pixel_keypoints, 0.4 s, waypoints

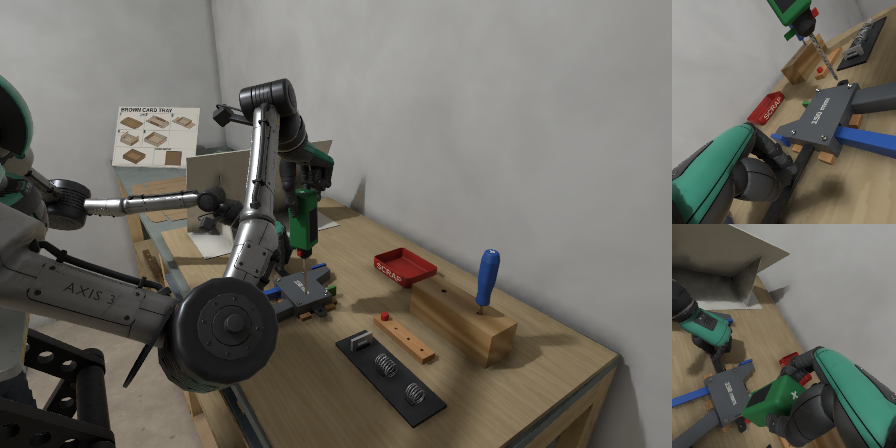R -61 -35 716, 2 92 40, 42 -37 83, 36, tips 16 20 124, 23 71 126, 6 70 125, -10 43 56, -22 42 51. L -136 99 935, 27 89 37, -96 21 19, 0, tips 15 -48 122, 24 -51 126, 5 -48 124, -10 -43 56, -22 -42 51. Base. Camera 508, 0 -92 -40

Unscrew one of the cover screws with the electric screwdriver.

R455375491453479499464468483t504540485i498478494m499480493r500499500l501500500 L426494502439562502447559502t501487494i497510496m500506497r500500500l501501501 B500500500
